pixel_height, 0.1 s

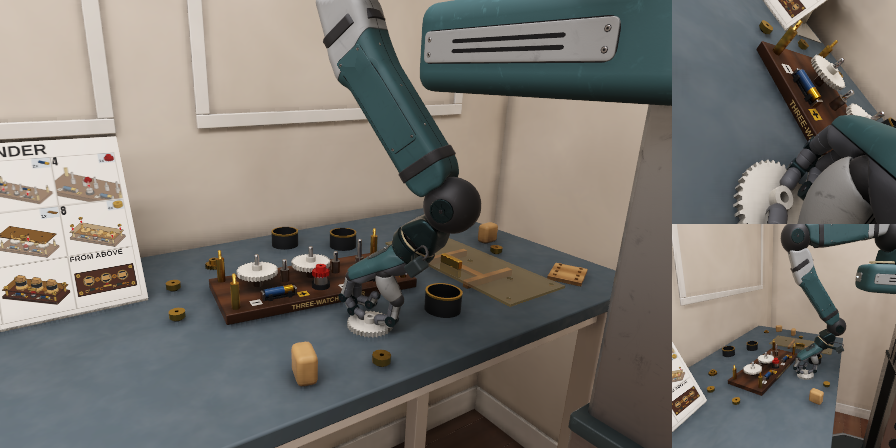R 55 381 680, 0 100 0, -82 0 57, 8, tips 18 29 106, 18 60 108, 6 44 74. Base. Camera 385, 0 31 95, 100 -1 0

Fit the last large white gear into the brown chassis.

R368322004500500500492t500506498i500496497m501500498 B500500500
